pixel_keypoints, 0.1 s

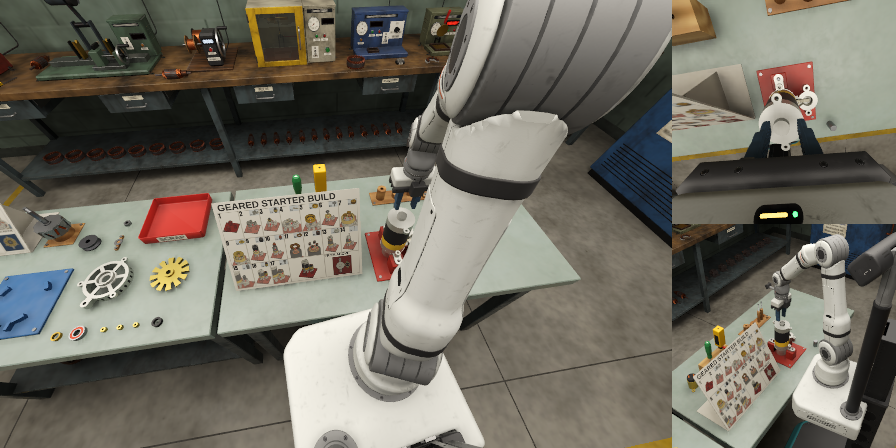R 197 -56 704, 0 60 80, 100 -7 5, 37. Base. Head -15 53. Camera 782, 0 -60 -80

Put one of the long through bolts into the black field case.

R583397536563445537582449525 B500500500 E500500
